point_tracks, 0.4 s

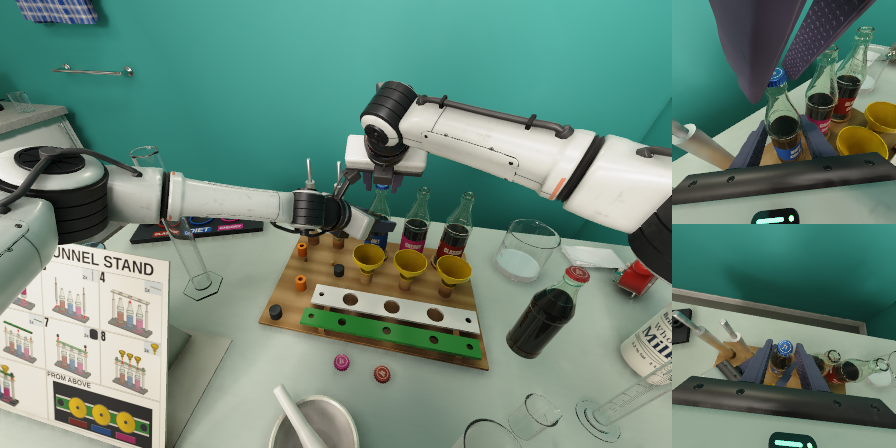R 99 -84 605, 11 21 97, 98 11 -14, 42. L 105 -9 675, 60 6 80, 70 44 -56, 58. Base. Head 12 38. Camera 524, 0 -79 -61
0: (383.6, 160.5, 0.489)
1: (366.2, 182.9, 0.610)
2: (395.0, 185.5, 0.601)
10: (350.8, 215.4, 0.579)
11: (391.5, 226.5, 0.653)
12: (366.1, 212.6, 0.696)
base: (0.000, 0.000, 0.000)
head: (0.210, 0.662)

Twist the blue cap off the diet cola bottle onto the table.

0: (372.3, 159.0, 0.493)
1: (371.9, 182.4, 0.611)
2: (388.8, 186.1, 0.599)
10: (350.9, 215.6, 0.579)
11: (390.3, 225.7, 0.655)
12: (367.7, 213.4, 0.694)
